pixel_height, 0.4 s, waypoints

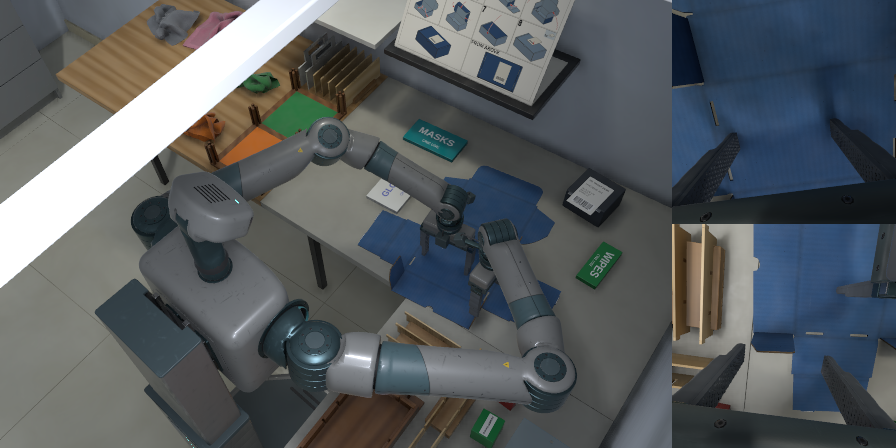R 249 1495 839, 0 100 0, 63 0 78, 100. L 170 1584 1006, 0 100 0, 84 0 -54, 118. Base. Camera 1598, -7 81 58, 100 8 0

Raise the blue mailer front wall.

R481306055500489500500 L445262001500500500500 B500500500
